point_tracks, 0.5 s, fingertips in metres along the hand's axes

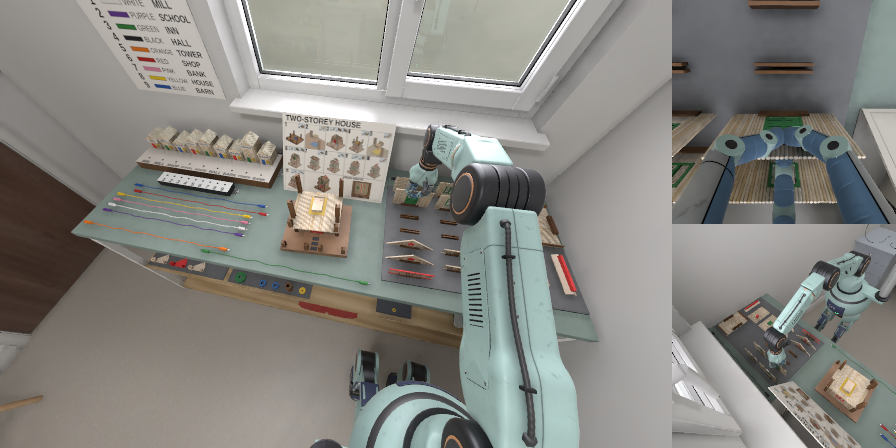R 300 -113 859, 0 54 84, -77 -54 34, 0, tips 0 -6 145, 5 3 145, -9 5 146. Base. Camera 1478, 0 -54 -84
0: (423.7, 170.7, 0.758)
1: (415.5, 194.9, 0.856)
2: (410.8, 192.4, 0.862)
3 thumb: (0.000, -0.006, 0.145)
4 index: (0.005, 0.003, 0.145)
5 middle: (-0.009, 0.005, 0.146)
base: (0.000, 0.000, 0.000)

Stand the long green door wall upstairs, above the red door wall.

0: (423.8, 160.8, 0.714)
1: (417.7, 189.0, 0.808)
2: (407.7, 183.5, 0.822)
3 thumb: (0.000, 0.013, 0.132)
4 index: (-0.020, -0.011, 0.125)
5 middle: (0.017, -0.010, 0.125)
